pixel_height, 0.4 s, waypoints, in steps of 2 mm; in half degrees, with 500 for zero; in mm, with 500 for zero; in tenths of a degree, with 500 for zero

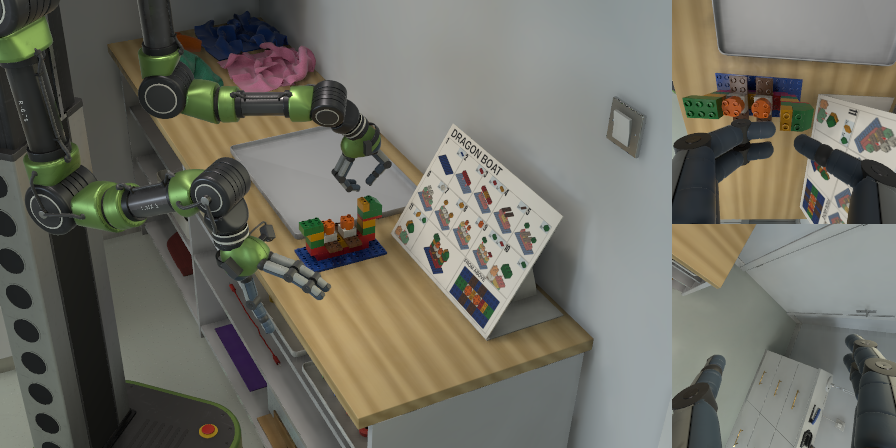R -72 1033 1282, 68 66 -31, 61 -75 -27, 126, tips 0 -75 146, 12 74 147, -12 74 147. L 58 1179 1890, 3 100 0, 92 -3 39, 18, tips 0 18 129, 12 -17 130, -12 -17 130. Base. Camera 2106, 0 56 83, 100 0 0

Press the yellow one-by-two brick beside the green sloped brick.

R291306537500500500500i500500500m500500500 L337169484500500500528t500514500i500486500m500486500 B500500500
